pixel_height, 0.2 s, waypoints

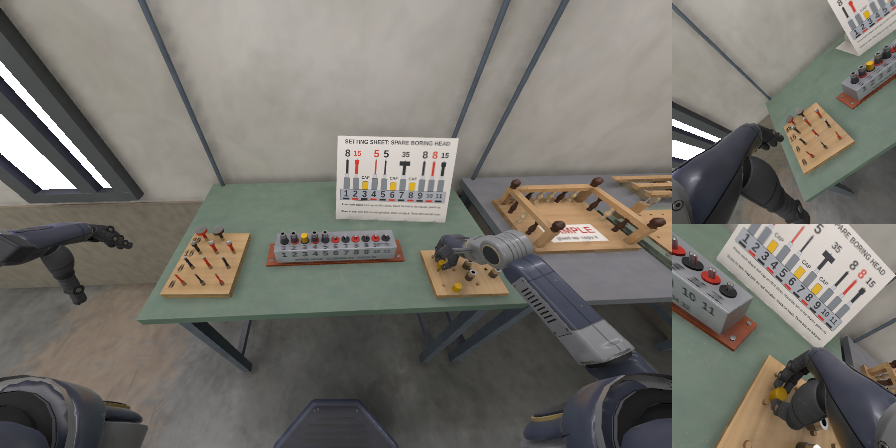R 326 573 395, -1 100 0, -5 0 100, 13, tips 15 31 124, 24 58 126, 6 58 125, -10 40 61, -21 39 55. L -439 361 234, 0 100 0, 0 0 -100, 96, tips 15 12 123, 21 -106 124, 4 -106 125, -13 -107 122, -28 -104 102. Base. Head 0 46. Camera 616, 0 72 70, 100 0 0

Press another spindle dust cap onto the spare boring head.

R443258055500500500487t501513496i498493497m500492497r500500498l500500498 L102267255 B500500500
